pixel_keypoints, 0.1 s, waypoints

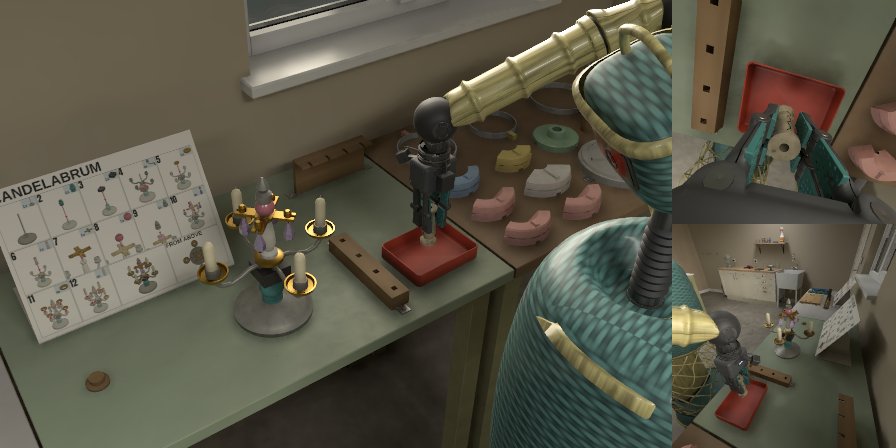R 195 -13 1575, 2 80 61, 83 -35 44, 25. Camera 1062, -1 -79 -61

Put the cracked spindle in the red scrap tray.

R594439514585514514598505512
